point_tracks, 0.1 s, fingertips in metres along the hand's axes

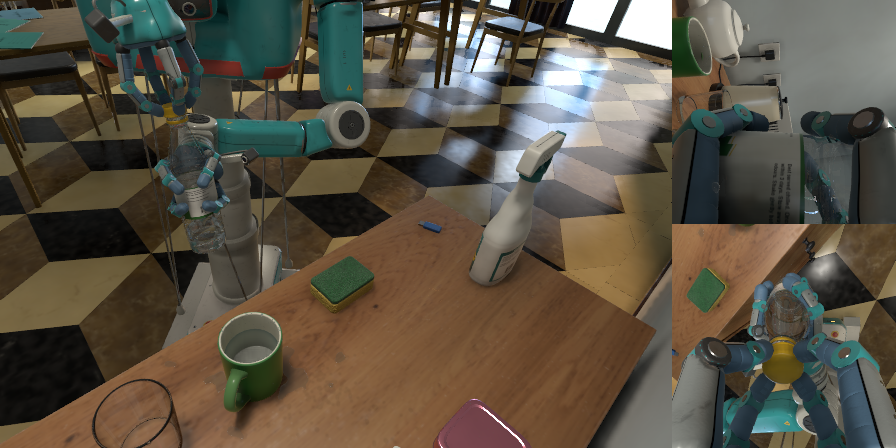R -215 -158 545, 11 83 54, -64 -36 68, 24, tips 0 -20 122, 19 0 122, 0 18 122, -19 0 122. L -200 -38 574, 23 55 -80, 66 -69 -29, 33, tips 0 26 120, 24 0 118, 0 -21 119, -19 0 118. Camera 544, 6 -77 -64
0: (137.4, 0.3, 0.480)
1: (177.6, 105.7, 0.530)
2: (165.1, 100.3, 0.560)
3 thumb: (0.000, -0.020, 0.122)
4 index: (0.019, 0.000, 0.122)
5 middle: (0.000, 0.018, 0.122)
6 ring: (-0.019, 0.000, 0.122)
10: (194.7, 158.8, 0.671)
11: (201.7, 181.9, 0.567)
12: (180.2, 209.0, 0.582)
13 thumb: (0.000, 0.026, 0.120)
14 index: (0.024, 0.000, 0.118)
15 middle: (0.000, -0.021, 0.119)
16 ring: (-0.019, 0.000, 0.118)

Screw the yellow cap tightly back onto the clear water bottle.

0: (136.6, 1.6, 0.480)
1: (174.4, 105.8, 0.536)
2: (166.3, 102.2, 0.555)
3 thumb: (0.000, 0.004, 0.108)
4 index: (-0.021, 0.008, 0.086)
5 middle: (0.000, -0.020, 0.092)
6 ring: (0.020, 0.009, 0.089)
10: (194.5, 158.4, 0.670)
11: (198.4, 185.2, 0.568)
12: (183.1, 204.7, 0.579)
13 thumb: (0.000, 0.012, 0.116)
14 index: (0.009, 0.000, 0.113)
15 middle: (0.000, -0.001, 0.111)
16 ring: (-0.003, 0.000, 0.112)
